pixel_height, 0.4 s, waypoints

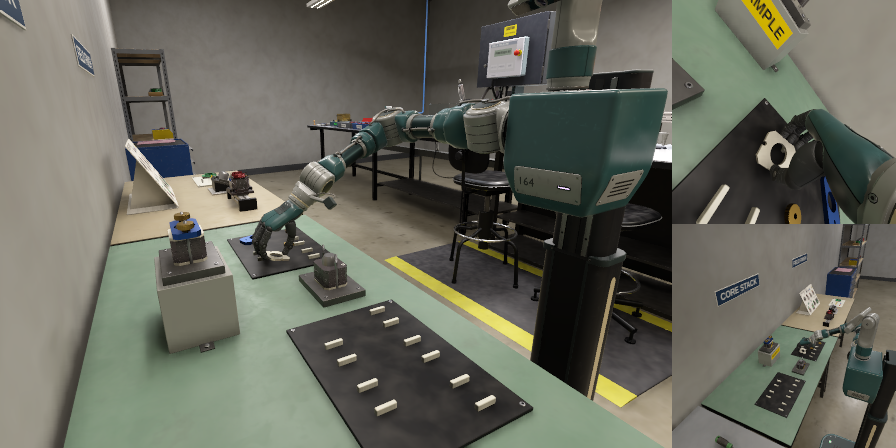R -171 371 921, -20 98 9, -82 -11 -56, 44, tips 14 19 124, 21 78 125, 4 78 125, -13 74 121, -28 76 109. Base. Camera 390, -1 31 95, 100 3 0

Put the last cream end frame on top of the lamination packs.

R275250022500500500485t502512499i500492499m500495500r500498500l500497500 B500500500
